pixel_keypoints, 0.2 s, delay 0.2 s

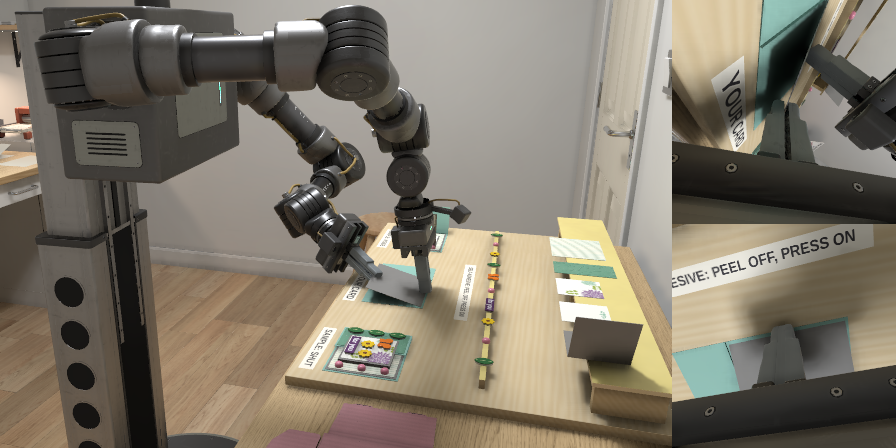R 161 111 1116, 17 95 25, -27 29 -92, 0. L 69 93 1137, 61 58 -54, 43 -82 -39, 2. Base. Camera 474, 0 -95 -30

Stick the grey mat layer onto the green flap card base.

R579499500589590503587597498 L498517499541565498532586502
